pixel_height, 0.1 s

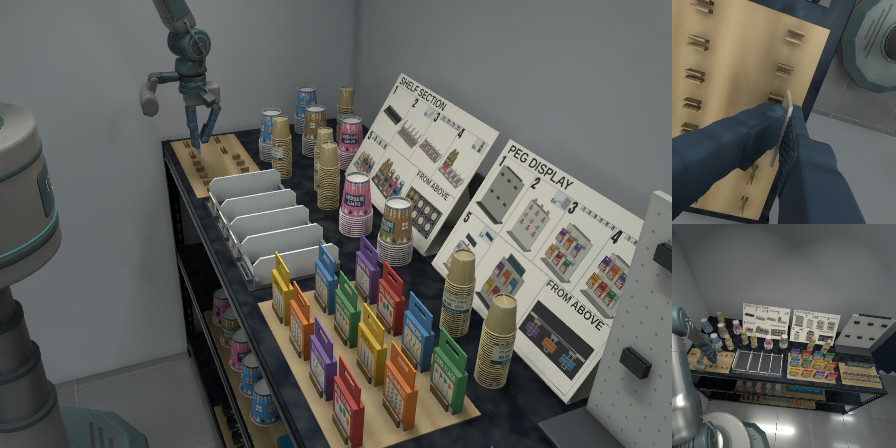R -331 639 1472, 0 100 0, -92 0 -40, 2. Base. Camera 746, 1 51 86, 100 -2 0

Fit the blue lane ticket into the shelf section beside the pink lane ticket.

R202151107499500500498 B500500500
